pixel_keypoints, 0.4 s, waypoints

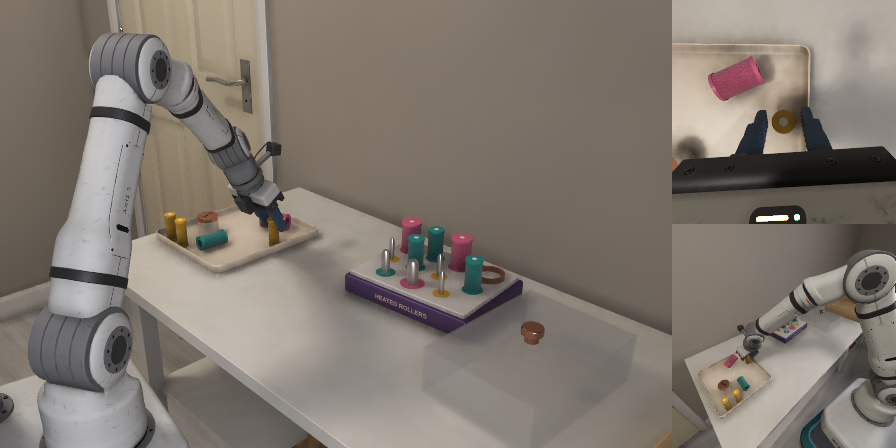R -136 -4 1557, 33 65 69, 75 26 -61, 38. Camera 676, -1 -92 -40

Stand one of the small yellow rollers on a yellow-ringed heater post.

R414441500431493496443500504
